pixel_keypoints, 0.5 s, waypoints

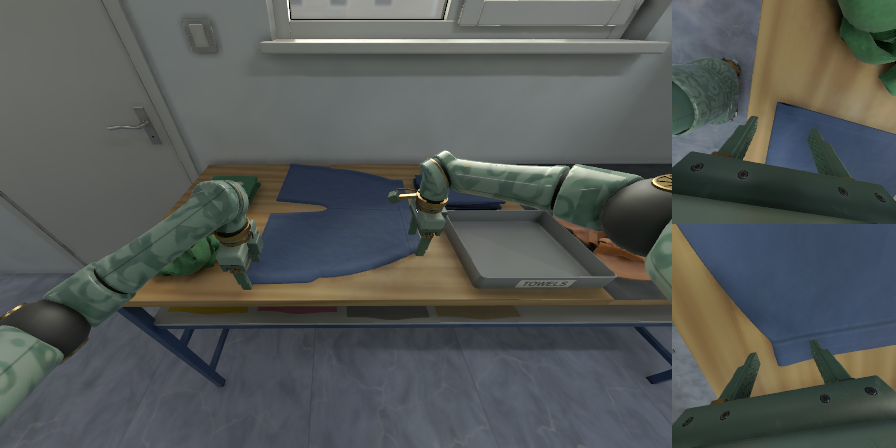R 221 46 623, -1 75 67, 0 -67 75, 70. L -206 114 551, 1 74 68, -1 -68 74, 70. Base. Head 0 42. Camera 492, 0 -74 -67

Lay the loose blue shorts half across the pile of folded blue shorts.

R588483529 L403528533422556526413600529 B500500500
